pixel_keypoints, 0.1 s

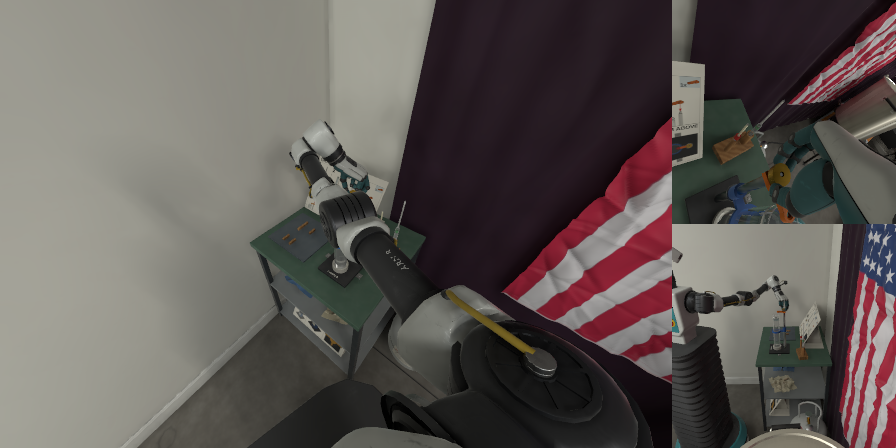R 59 -109 767, 0 74 67, 100 2 -2, 19, tips 14 29 124, 24 64 125, 5 64 124, -10 43 56, -22 42 51. Base. Head -33 42. Camera 799, 0 -74 -67

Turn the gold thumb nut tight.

R518402500514451499520451499t505523493i498490497m500492497r500500500l500500500 B500500500
